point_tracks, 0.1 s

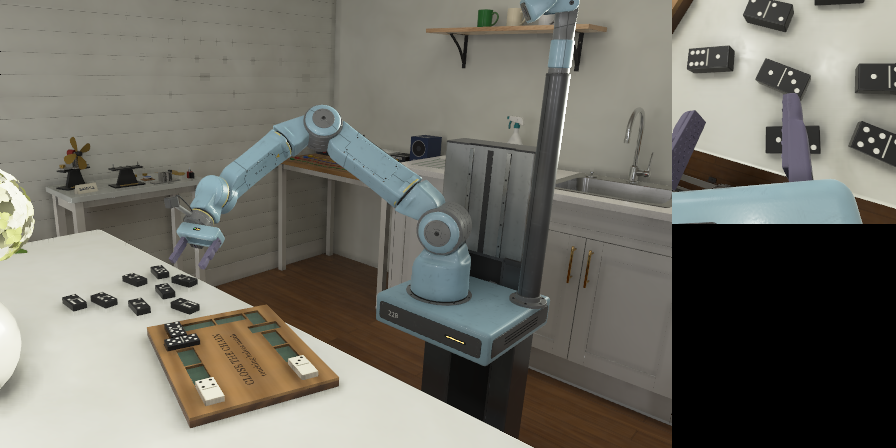R -356 75 1228, -34 76 -56, -92 -14 38, 69. Base. Camera 488, 3 -96 -27
0: (201.2, 216.3, 1.295)
1: (191.7, 259.7, 1.211)
2: (159.7, 253.4, 1.244)
base: (0.000, 0.000, 0.000)

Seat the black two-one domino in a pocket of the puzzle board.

0: (204.7, 217.7, 1.325)
1: (191.7, 260.0, 1.242)
2: (162.7, 252.9, 1.281)
